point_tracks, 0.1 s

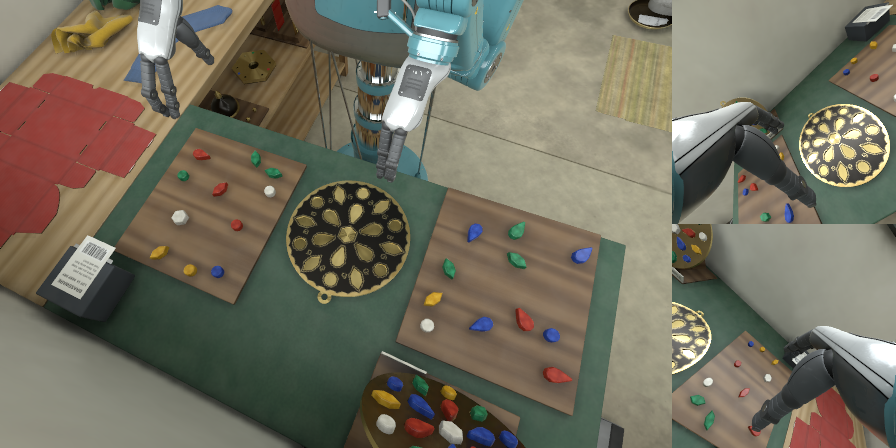R -238 -228 581, 7 39 92, -39 86 -34, 96, tips 15 -12 123, 21 106 124, 4 106 125. L 99 -130 575, 7 39 92, 39 -86 34, 96, tips 15 12 123, 21 -106 124, 4 -106 125. Base. Camera 732, -7 -39 -92
0: (148.1, 14.2, 0.470)
1: (207.1, 57.7, 0.600)
2: (169.5, 109.5, 0.561)
3: (0.015, -0.012, 0.123)
4: (0.021, 0.106, 0.124)
5: (0.004, 0.106, 0.125)
10: (404.0, 87.3, 0.464)
11: (407.7, 115.3, 0.594)
12: (383.8, 171.7, 0.555)
13: (0.015, 0.012, 0.123)
14: (0.021, -0.106, 0.124)
15: (0.004, -0.106, 0.125)
base: (0.000, 0.000, 0.000)

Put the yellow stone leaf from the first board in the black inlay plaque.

0: (148.2, 14.4, 0.471)
1: (207.2, 57.8, 0.600)
2: (169.6, 109.5, 0.561)
10: (399.6, 87.1, 0.462)
11: (404.6, 116.8, 0.591)
12: (379.5, 172.5, 0.551)
